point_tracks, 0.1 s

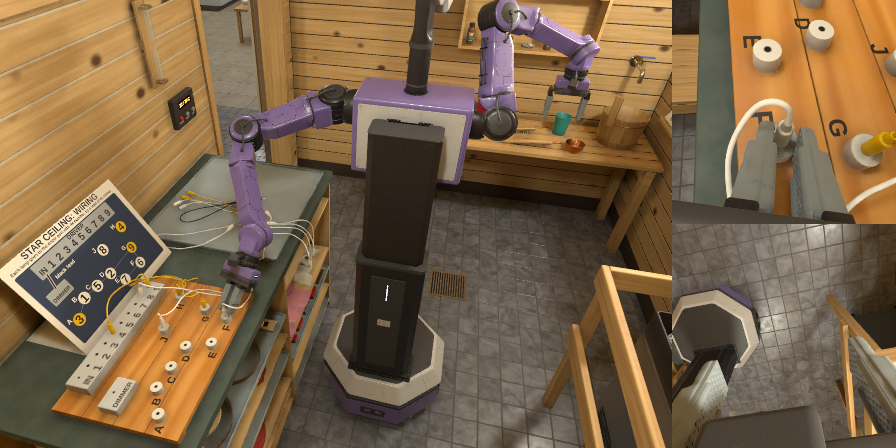R 762 -371 1551, -1 79 62, 97 16 -20, 94. L -297 228 1255, -36 93 -8, -87 -30 38, 17. Base. Camera 1023, 1 -79 -62
0: (572.7, 77.9, 1.477)
1: (543.2, 110.9, 1.562)
2: (579.2, 114.8, 1.540)
10: (242.7, 265.2, 1.265)
11: (221.0, 304.0, 1.262)
12: (231.5, 309.0, 1.248)
base: (0.000, 0.000, 0.000)

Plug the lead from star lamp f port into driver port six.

0: (572.7, 78.0, 1.477)
1: (543.3, 111.0, 1.562)
2: (579.2, 114.8, 1.540)
10: (242.9, 265.0, 1.265)
11: (219.8, 303.1, 1.264)
12: (232.9, 309.3, 1.247)
